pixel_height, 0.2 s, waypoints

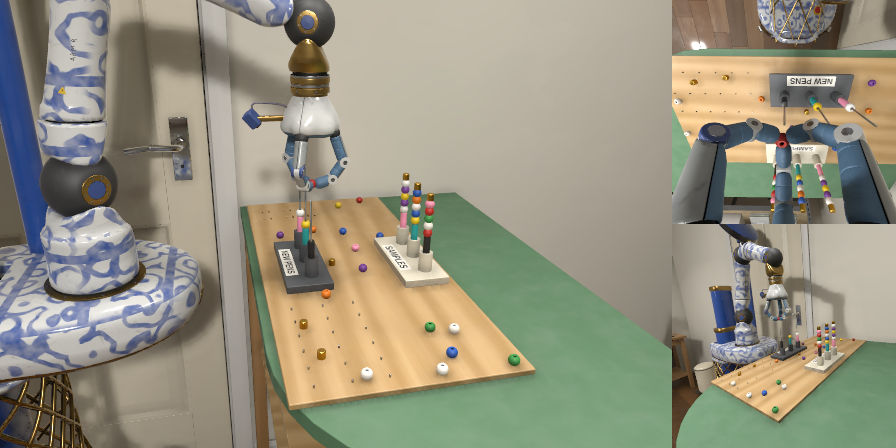R -38 265 817, 0 100 -1, 29 1 96, 10, tips 0 -14 132, 10 5 132, -12 6 132. Base. Camera 446, 0 37 93, 100 -1 0

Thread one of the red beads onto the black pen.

R310196164500500500490t500501499i496498497m504498497 B500500500
